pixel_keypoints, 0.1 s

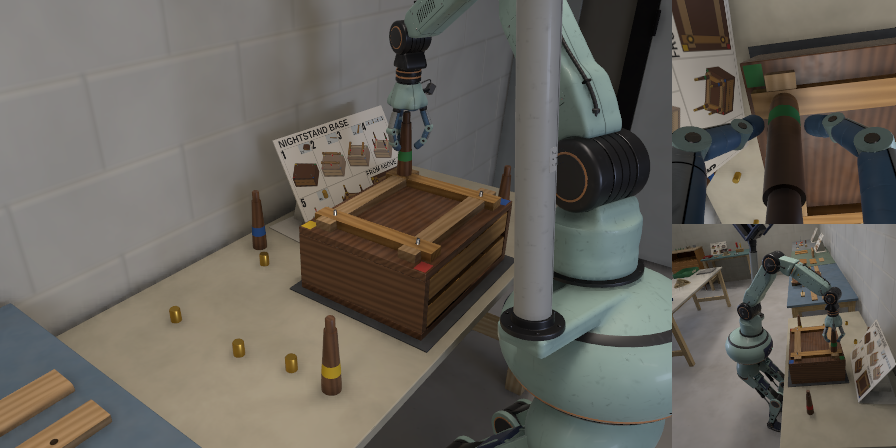R 170 -201 1414, 1 88 47, 26 45 -86, 41, tips 0 -28 147, 25 15 146, -25 14 146. Base. Camera 752, -1 -88 -47

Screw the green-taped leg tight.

R570305500565372498571382502t500503500i498499500m502499500
